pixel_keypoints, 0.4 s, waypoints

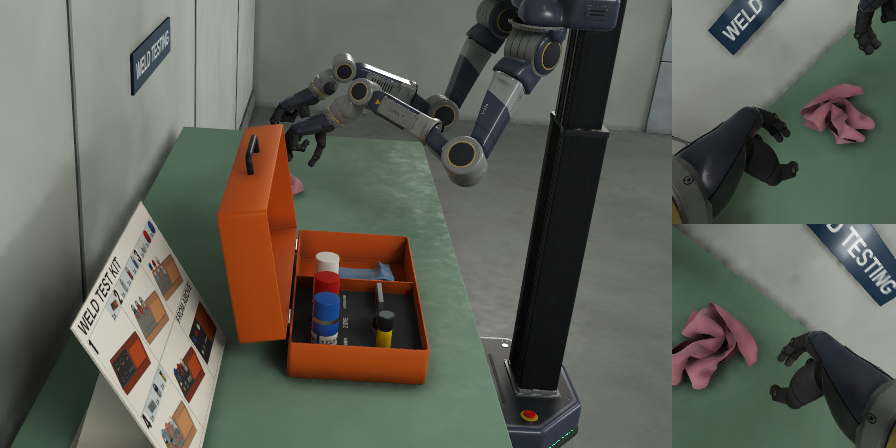R -129 -245 2351, -18 90 39, -98 -18 -5, 38, tips 15 20 124, 23 73 125, 6 73 125, -10 40 66, -22 39 59. L -87 -162 2117, -24 88 42, 96 29 -6, 40, tips 15 -19 124, 24 -74 125, 6 -74 125, -10 -40 66, -22 -39 60. Base. Camera 837, 7 -91 -40

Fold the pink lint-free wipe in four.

R430340493437405489421401498t500500500i500500500m500500500r500500500l501500499 L475333500477407500452395500t500500500i500501500m500500499r500500500l500500500 B500500500
